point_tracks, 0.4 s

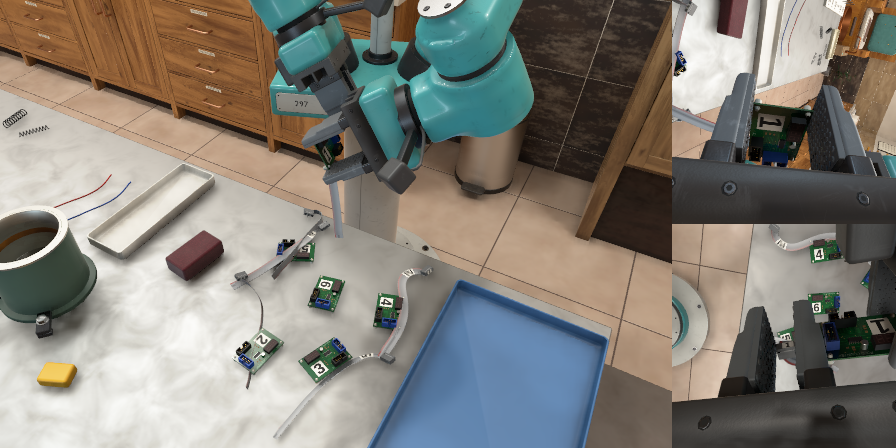R 12 -148 647, 48 79 39, -19 53 -83, 16. L -12 -82 592, -86 31 41, -47 -79 -39, 39. Camera 1395, -1 -73 -68
0: (296.2, 17.6, 0.601)
1: (347.1, 101.9, 0.662)
2: (342.0, 111.5, 0.632)
10: (420.8, 111.5, 0.543)
11: (312.7, 130.7, 0.581)
12: (336.9, 173.7, 0.604)

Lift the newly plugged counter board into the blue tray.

0: (309.5, 24.5, 0.597)
1: (358.9, 109.9, 0.655)
2: (355.5, 117.3, 0.632)
10: (420.6, 112.1, 0.543)
11: (314.3, 135.4, 0.580)
12: (333.2, 168.4, 0.600)
